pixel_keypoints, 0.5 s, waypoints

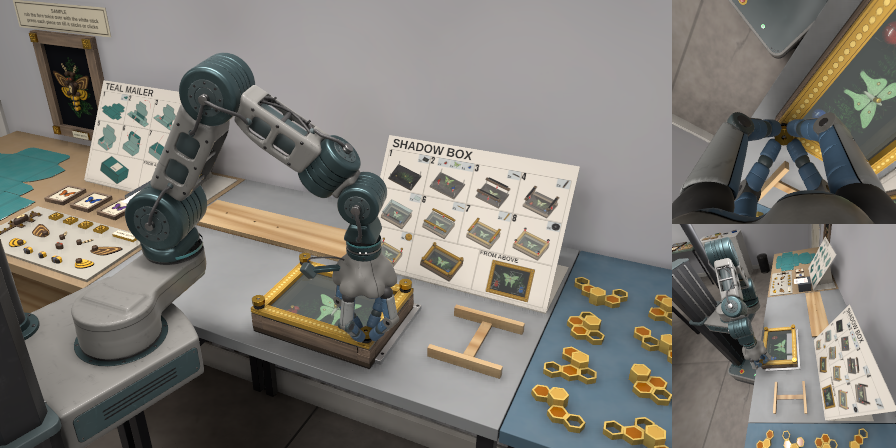R 54 187 1235, 4 88 48, 62 -40 67, 18, tips 0 -19 156, 19 0 157, 0 19 156, -19 0 156. Base. Camera 846, -4 -87 -48

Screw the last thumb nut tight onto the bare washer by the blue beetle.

R527569500522651513535654487t500513494i479500489m500481490r520500489 B500500500
